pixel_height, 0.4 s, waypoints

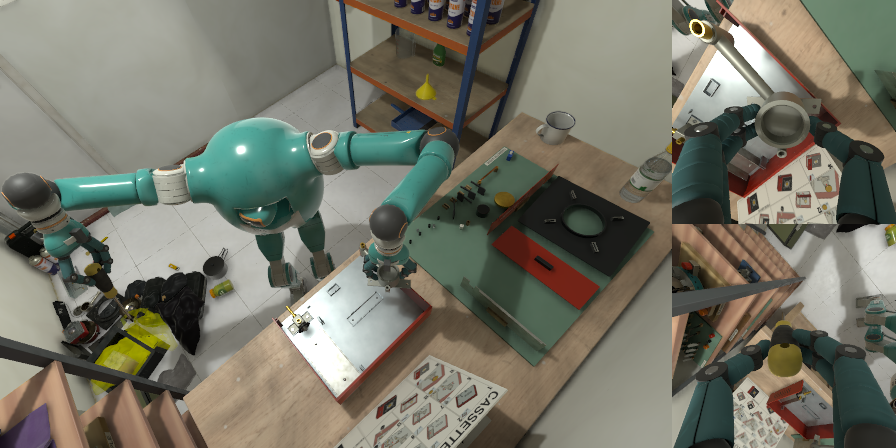R -663 674 347, 4 94 -34, 7 34 94, 22, tips 0 -21 144, 12 17 146, -12 20 146. L 27 805 369, 0 100 1, 99 0 -16, 47, tips 0 32 145, 12 -32 147, -12 -32 146. Base. Camera 972, -11 83 54, 99 13 0

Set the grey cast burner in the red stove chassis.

R095273299500500500486t500536480i500468483m500467484 L371283156500438500485t500465485i500531490m500530491 B500500500
